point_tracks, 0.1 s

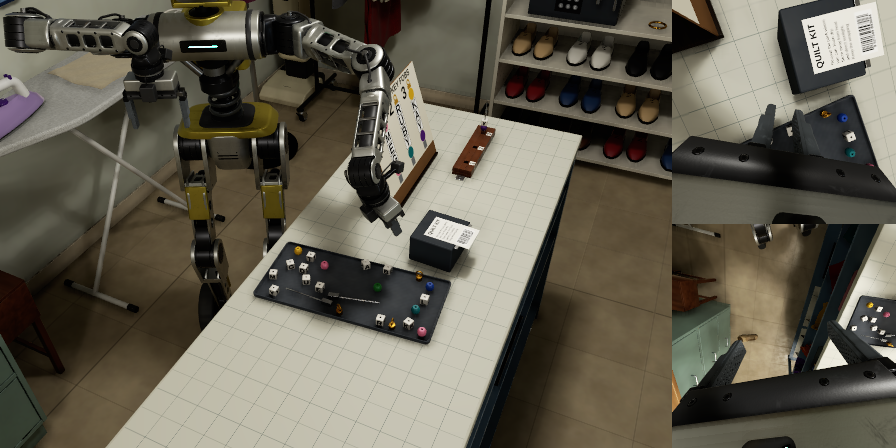R -409 -238 1523, 4 77 64, 100 -2 -4, 110. L 135 7 1547, 36 56 74, 54 53 -66, 23. Base. Camera 1113, -4 -77 -64
0: (148.9, 74.5, 1.446)
1: (132.8, 121.9, 1.525)
2: (187.7, 120.6, 1.521)
10: (375.8, 195.7, 1.457)
11: (397.1, 230.6, 1.532)
12: (386.2, 220.9, 1.561)
base: (0.000, 0.000, 0.000)

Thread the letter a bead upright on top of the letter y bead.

0: (149.0, 74.5, 1.446)
1: (132.8, 121.9, 1.525)
2: (187.8, 120.6, 1.520)
10: (354.5, 210.2, 1.471)
11: (379.1, 244.5, 1.541)
12: (370.9, 233.8, 1.572)
